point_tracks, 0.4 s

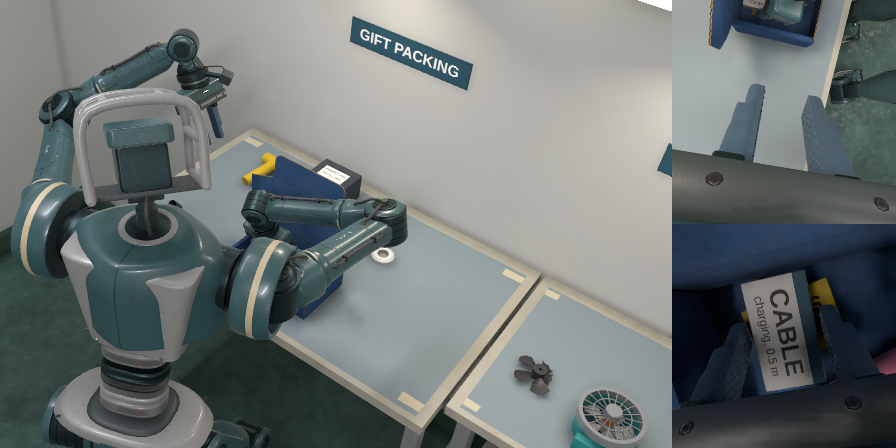R -144 71 1866, 13 52 84, 80 44 -40, 53. L -275 -195 1712, 22 86 46, -59 49 -65, 30. Base. Camera 1312, 9 -76 -65
0: (265.2, 226.9, 1.764)
1: (264.0, 245.5, 1.880)
2: (287.2, 259.2, 1.851)
10: (195.2, 84.3, 1.657)
11: (203.5, 140.0, 1.696)
12: (219.0, 130.7, 1.728)
base: (0.000, 0.000, 0.000)

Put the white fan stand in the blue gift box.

0: (265.5, 218.0, 1.747)
1: (264.2, 237.4, 1.863)
2: (287.7, 251.1, 1.834)
